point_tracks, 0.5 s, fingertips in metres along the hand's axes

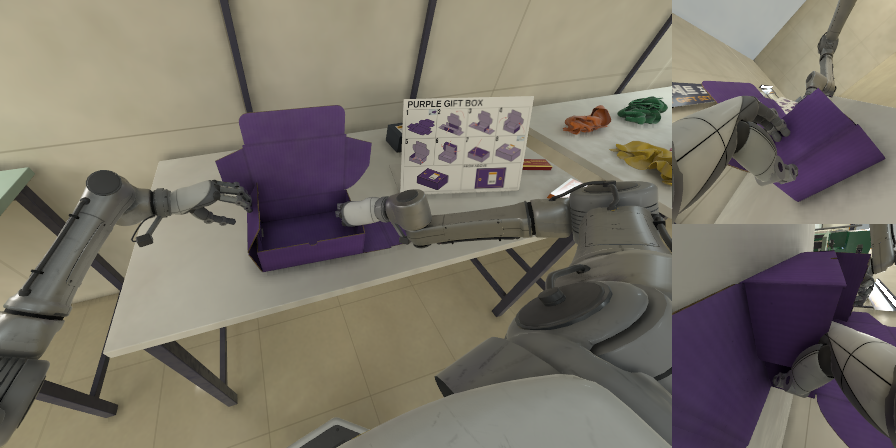R 38 -31 806, -18 -14 97, -97 17 -15, 0, tips 17 39 134, 29 52 135, 6 53 134, -12 53 132. L -247 -25 669, 57 33 76, -75 59 30, 47, tips 13 -19 134, 25 -82 135, 6 -83 135, -11 -84 131. Base. Head -27 46. Camera 1386, 0 -69 -72
0: (357.9, 217.7, 0.689)
1: (350.7, 212.3, 0.807)
2: (344.4, 213.4, 0.804)
3 thumb: (0.017, 0.039, 0.134)
4 index: (0.029, 0.052, 0.135)
5 middle: (0.006, 0.053, 0.134)
6 ring: (-0.012, 0.053, 0.132)
10: (191.3, 193.5, 0.578)
11: (229.3, 221.1, 0.679)
12: (246.2, 205.0, 0.659)
13 thumb: (0.013, -0.019, 0.134)
14 index: (0.025, -0.082, 0.135)
15 middle: (0.006, -0.083, 0.135)
16 ring: (-0.011, -0.084, 0.131)
base: (0.000, 0.000, 0.000)
head: (-0.479, 0.801)

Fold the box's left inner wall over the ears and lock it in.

0: (357.7, 222.0, 0.696)
1: (350.0, 214.7, 0.813)
2: (343.7, 215.8, 0.810)
3 thumb: (0.021, 0.071, 0.120)
4 index: (0.022, 0.039, 0.128)
5 middle: (0.005, 0.046, 0.131)
6 ring: (-0.011, 0.047, 0.130)
10: (222.2, 192.5, 0.583)
11: (242.2, 218.7, 0.694)
12: (264.7, 209.7, 0.683)
13 thumb: (0.014, -0.019, 0.134)
14 index: (0.025, -0.083, 0.136)
15 middle: (0.007, -0.082, 0.135)
head: (-0.477, 0.800)
